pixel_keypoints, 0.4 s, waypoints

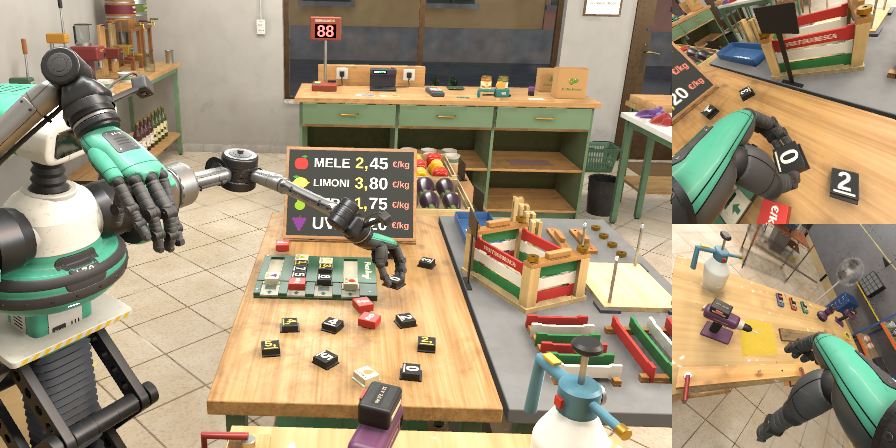R -254 6 875, -2 94 35, 82 22 -53, 96, tips 15 -12 123, 21 106 124, 4 106 125, -13 107 122, -28 104 102. L 142 134 1627, 26 95 14, -60 27 -75, 35, tips 15 -22 124, 24 -72 125, 6 -72 125, -10 -41 57, -22 -42 52. Base. Camera 775, 2 -94 -35

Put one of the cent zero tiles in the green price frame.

R301373500281492500339520500 L508506512519577520524568516t501483496i499510498m500508498r499499499l500500500 B500500500
